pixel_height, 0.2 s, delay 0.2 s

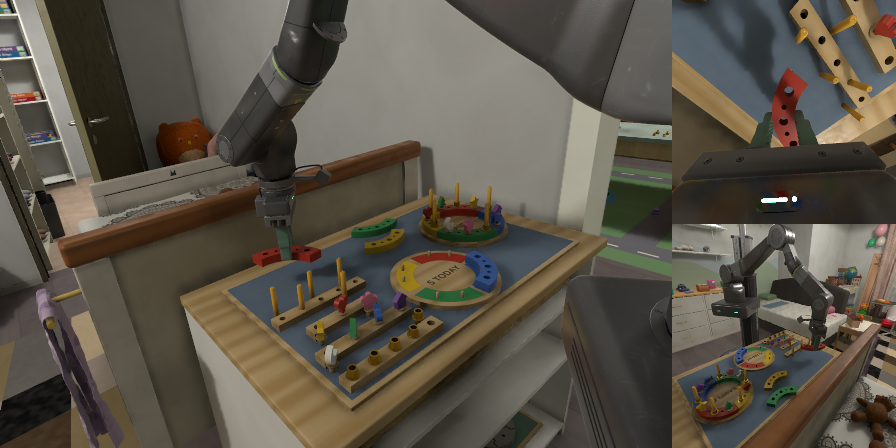R -127 354 729, 0 100 0, 1 0 -100, 31. Base. Camera 439, -3 39 92, 100 9 0

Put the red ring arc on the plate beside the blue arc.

R316227121500502500470 B500500500
